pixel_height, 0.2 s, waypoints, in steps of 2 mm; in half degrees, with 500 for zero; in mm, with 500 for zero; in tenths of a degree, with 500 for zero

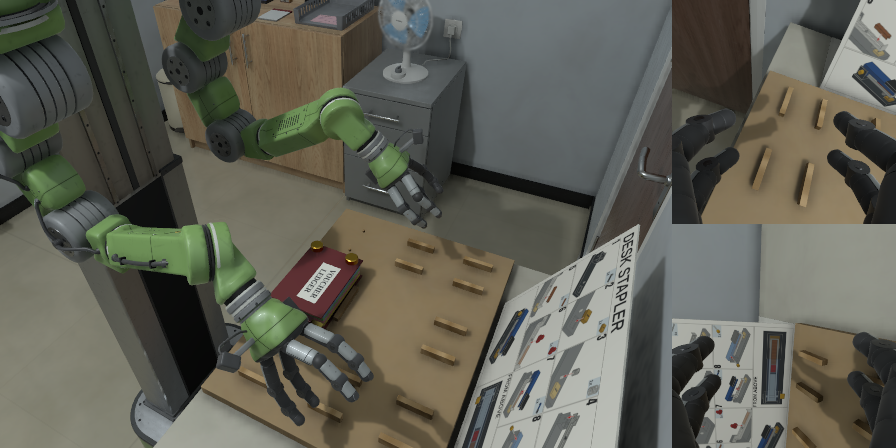R -25 600 357, 64 57 -52, -56 81 20, 114, tips 18 -65 147, 18 65 147, -18 65 147, -18 -65 146. L 171 609 776, 69 68 -25, -20 -15 -97, 80, tips 19 48 146, 18 -48 146, -18 -48 146, -18 47 147. Base. Camera 1619, -2 64 76, 100 3 0

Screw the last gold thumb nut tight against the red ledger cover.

R327395509t500499500i500499500m500500500r500500500 L447199509495499485501t500500500i500500500m500500500r500500500 B500501500
